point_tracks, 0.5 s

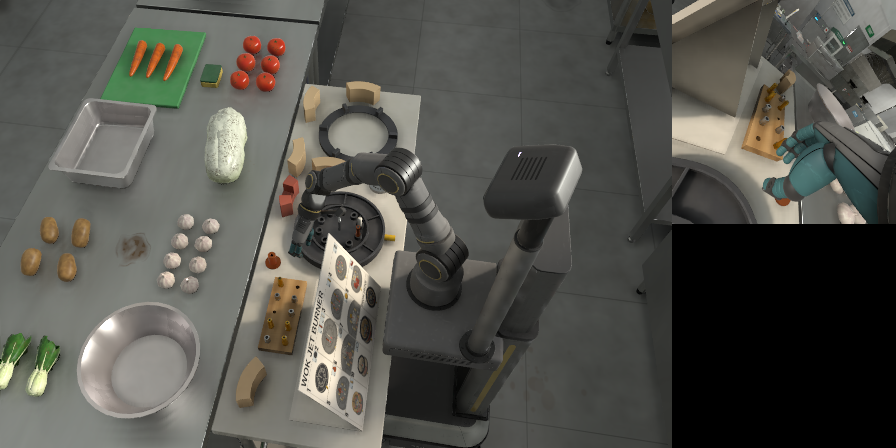R -94 70 1699, 0 54 84, -57 69 -44, 31, tips 12 18 105, 18 62 105, 3 62 106. Base. Camera 1560, -1 -56 -83
0: (300.3, 225.0, 1.598)
1: (307.8, 241.2, 1.711)
2: (297.2, 253.8, 1.688)
3: (0.012, 0.018, 0.105)
4: (0.018, 0.062, 0.105)
5: (0.003, 0.062, 0.106)
base: (0.000, 0.000, 0.000)

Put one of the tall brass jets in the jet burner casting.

0: (273.4, 251.9, 1.581)
1: (281.7, 266.4, 1.694)
2: (273.5, 281.0, 1.668)
